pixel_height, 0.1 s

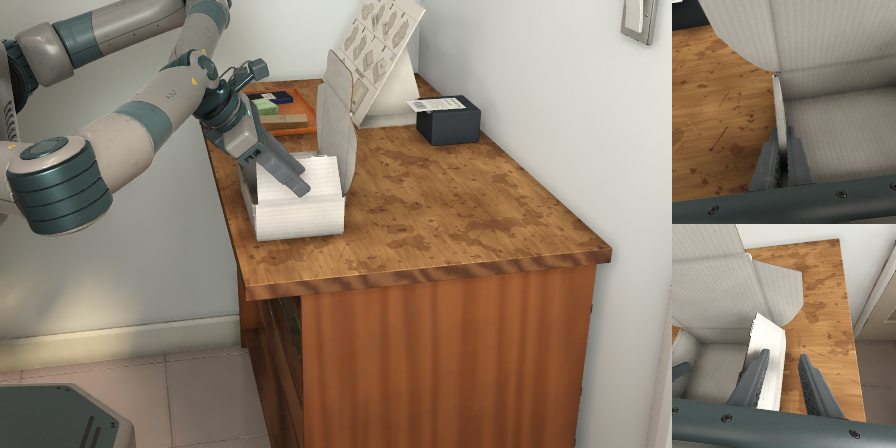R -65 563 1424, 59 74 32, 19 26 -95, 42. L -115 650 1672, 63 76 13, 21 0 -98, 9. Base. Camera 682, 0 41 91, 100 0 0

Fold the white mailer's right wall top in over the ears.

R294185093500499500501 L277173030500500501491 B500500500
